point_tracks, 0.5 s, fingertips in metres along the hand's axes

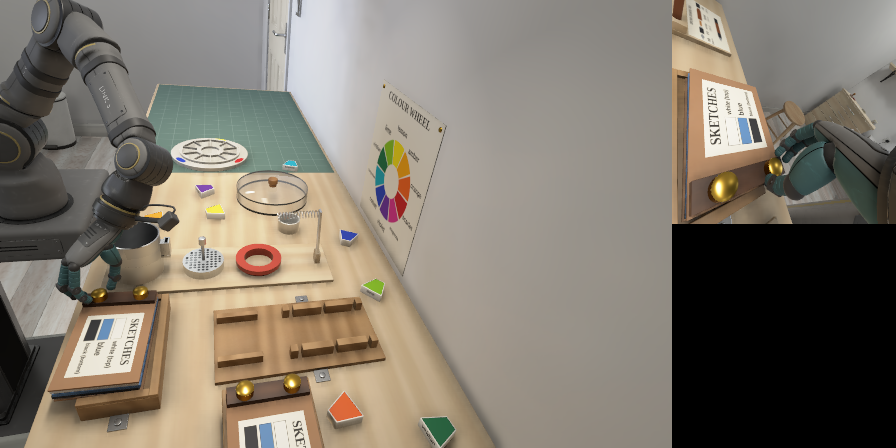R -376 104 622, -13 83 54, -66 34 -67, 25, tips 13 21 104, 20 58 105, 5 60 104. Base. Camera 1350, 13 -83 -54
0: (80.6, 225.6, 0.557)
1: (112.1, 282.3, 0.637)
2: (81.7, 295.1, 0.607)
3 thumb: (0.013, 0.021, 0.104)
4 index: (0.020, 0.058, 0.105)
5 middle: (0.005, 0.060, 0.104)
base: (0.000, 0.000, 0.000)

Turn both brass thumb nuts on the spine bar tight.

0: (81.1, 227.5, 0.559)
1: (109.0, 285.3, 0.635)
2: (86.1, 295.0, 0.612)
3 thumb: (0.013, 0.025, 0.104)
4 index: (0.020, 0.051, 0.105)
5 middle: (0.005, 0.052, 0.105)
